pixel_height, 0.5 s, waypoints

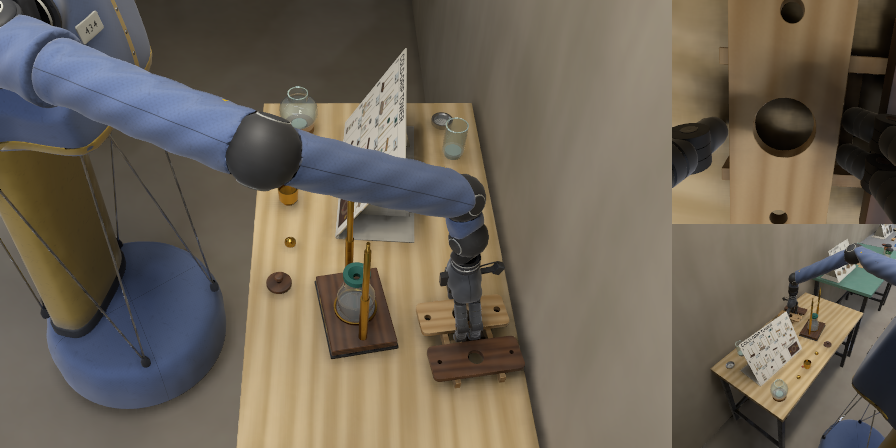R 278 1384 945, 6 100 1, 15 0 -99, 85, tips 0 -54 176, 15 53 178, -15 53 178. Base. Camera 1421, 0 75 66, 100 -1 0

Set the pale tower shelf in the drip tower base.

R458312037500500500476t500518498i500486500m500486500 B500500500
